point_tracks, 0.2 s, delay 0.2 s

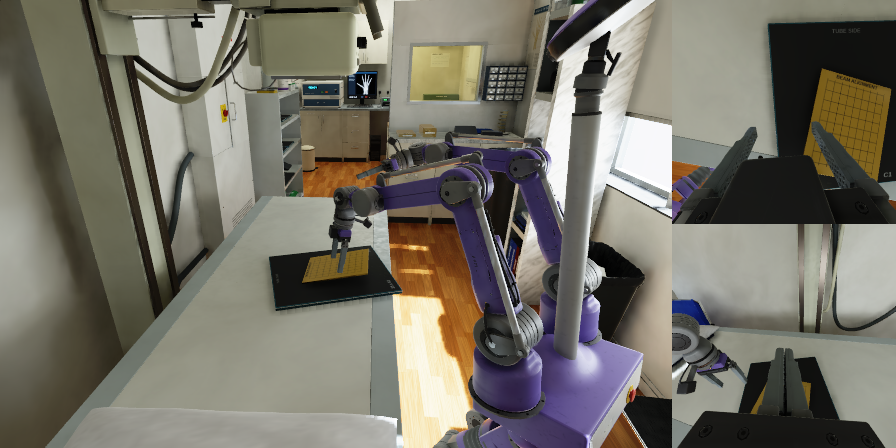R 89 -177 1400, -93 36 -5, -14 -21 97, 1. L 3 128 1283, -14 89 43, -25 -45 86, 80. Camera 775, -1 -92 -39
0: (389.0, 163.7, 1.407)
1: (359.7, 175.5, 1.390)
2: (358.6, 175.0, 1.410)
10: (341.2, 229.6, 1.232)
11: (332.4, 253.2, 1.326)
12: (339.7, 269.0, 1.240)

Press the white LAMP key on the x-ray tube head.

0: (399.9, 145.4, 1.360)
1: (367.8, 147.6, 1.337)
2: (366.6, 146.9, 1.356)
